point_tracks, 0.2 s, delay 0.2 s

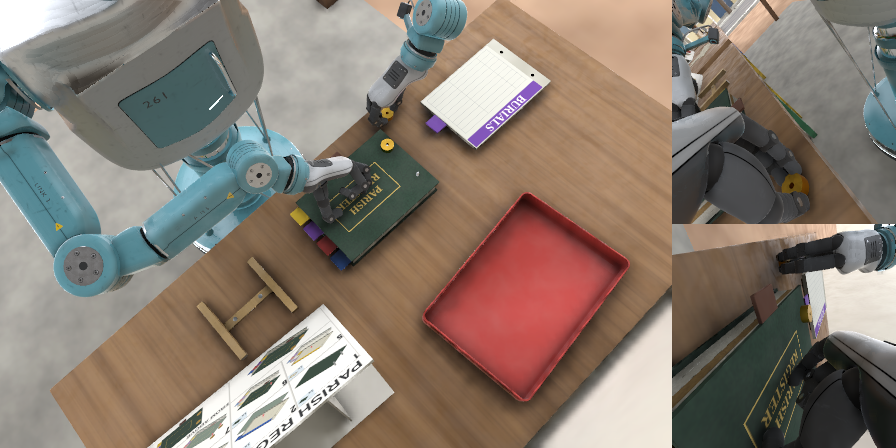R 32 -35 918, 48 66 58, 74 -66 15, 30, tips 14 16 107, 16 78 108, 6 44 75. L 102 -223 1004, 10 33 94, 76 -63 14, 16, tips 15 -30 124, 24 -60 125, 7 -61 126. Base. Camera 1711, -10 -33 -94
0: (320.3, 155.5, 0.848)
1: (342.7, 212.8, 0.914)
2: (362.5, 195.1, 0.922)
3: (0.014, 0.016, 0.107)
4: (0.016, 0.078, 0.108)
5: (0.006, 0.044, 0.075)
10: (385.6, 75.0, 0.891)
11: (392.5, 106.1, 1.006)
12: (379.2, 116.9, 1.001)
13: (0.015, -0.030, 0.124)
14: (0.024, -0.060, 0.125)
15: (0.007, -0.061, 0.126)
base: (0.000, 0.000, 0.000)

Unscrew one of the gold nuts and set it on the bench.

0: (321.3, 157.9, 0.854)
1: (342.4, 215.2, 0.920)
2: (363.1, 196.9, 0.928)
3: (0.016, 0.015, 0.108)
4: (0.016, 0.080, 0.109)
5: (0.006, 0.044, 0.074)
10: (386.0, 75.4, 0.892)
11: (393.4, 106.0, 1.007)
12: (378.9, 117.6, 1.001)
13: (0.015, -0.028, 0.124)
14: (0.024, -0.061, 0.125)
15: (0.007, -0.062, 0.126)
